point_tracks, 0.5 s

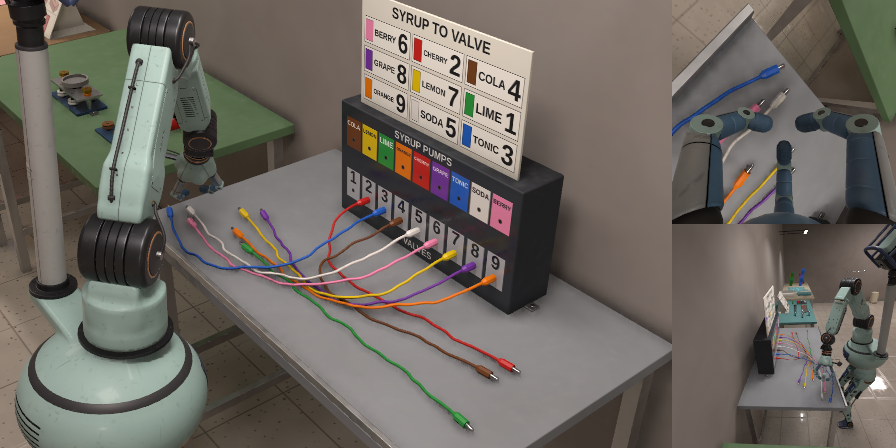R -339 -85 2067, -20 46 86, 63 -62 48, 29, tips 0 -22 133, 20 11 133, -20 12 133. Base. Camera 1101, 0 -85 -52
0: (195.0, 160.6, 1.963)
1: (184.4, 193.4, 2.055)
2: (199.1, 181.0, 2.078)
3: (0.000, -0.022, 0.133)
4: (0.020, 0.011, 0.133)
5: (-0.020, 0.012, 0.133)
base: (0.000, 0.000, 0.000)

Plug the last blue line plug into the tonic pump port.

0: (178.0, 168.6, 1.988)
1: (168.4, 198.1, 2.084)
2: (183.5, 185.8, 2.105)
3: (0.000, -0.023, 0.132)
4: (0.020, 0.012, 0.132)
5: (-0.020, 0.011, 0.133)
